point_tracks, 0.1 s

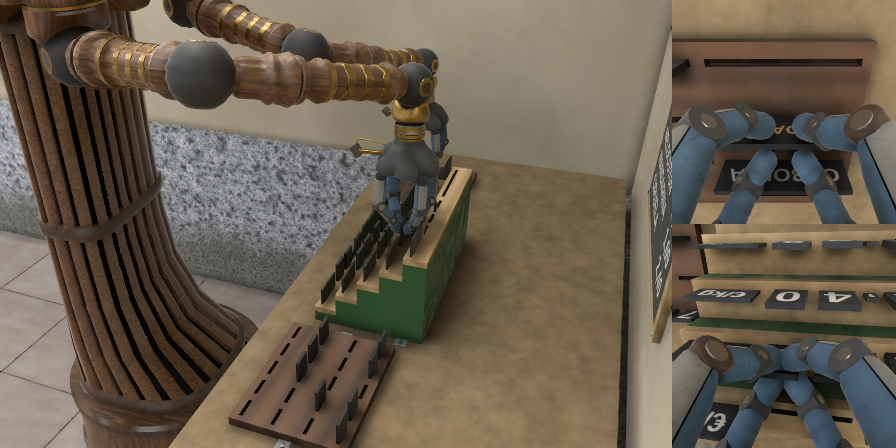R 139 2 1350, -2 93 36, 92 -12 37, 7, tips 0 -15 177, 12 -3 176, -1 12 177, -13 1 177. L 254 -180 1904, 8 87 48, -40 -42 82, 27, tips 0 24 179, 24 0 179, 0 -23 178, -24 0 179. Base. Camera 880, -1 -86 -51
0: (406.6, 166.9, 1.307)
1: (397.3, 224.7, 1.345)
2: (409.2, 223.1, 1.355)
3: (0.000, -0.015, 0.177)
4: (0.012, -0.003, 0.176)
5: (-0.001, 0.012, 0.177)
6: (-0.013, 0.001, 0.177)
10: (423.1, 120.6, 1.846)
11: (419.7, 157.4, 1.924)
12: (428.0, 163.1, 1.885)
13: (0.000, 0.024, 0.179)
14: (0.024, 0.000, 0.179)
15: (0.000, -0.023, 0.178)
16: (-0.024, 0.000, 0.179)
base: (0.000, 0.000, 0.000)

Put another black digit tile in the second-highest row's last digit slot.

0: (406.6, 167.6, 1.308)
1: (396.9, 225.5, 1.345)
2: (409.5, 223.7, 1.356)
3: (0.000, -0.016, 0.177)
4: (0.014, -0.002, 0.176)
5: (-0.001, 0.014, 0.177)
6: (-0.013, 0.001, 0.176)
10: (423.2, 120.6, 1.846)
11: (419.7, 157.5, 1.924)
12: (428.1, 163.1, 1.885)
13: (0.000, 0.023, 0.178)
15: (0.000, -0.024, 0.179)
